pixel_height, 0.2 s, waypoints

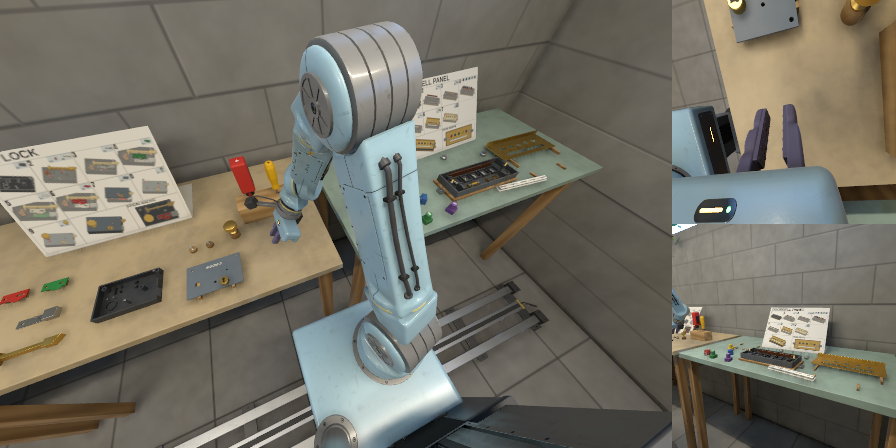R -175 521 368, -52 83 -22, -38 0 92, 16. Base. Camera 613, 0 79 61, 100 0 0

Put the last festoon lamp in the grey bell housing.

R277231091500491500508
